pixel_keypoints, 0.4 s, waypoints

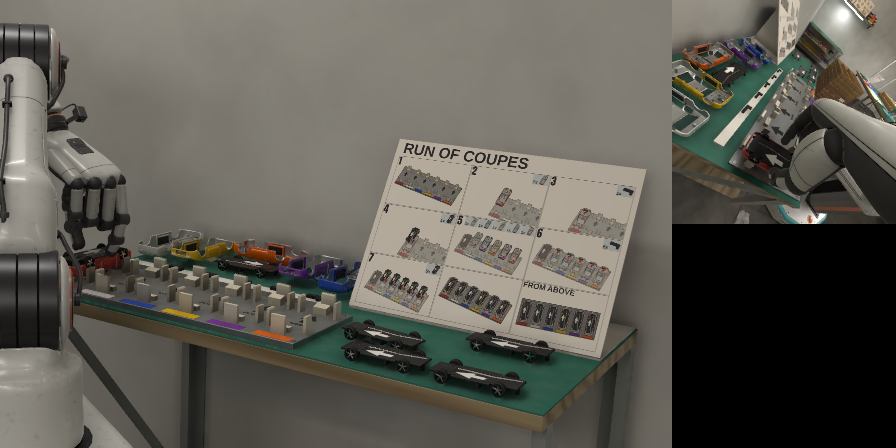R -413 31 1839, -4 98 20, 86 14 -49, 30, tips 21 30 177, 22 103 178, 9 61 97, -14 58 85, -31 57 77. Base. Camera 497, 5 -98 -21

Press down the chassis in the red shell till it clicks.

R253408501236502506259514506t500499500i500500500m500500507r500499509l501498507 B500500500
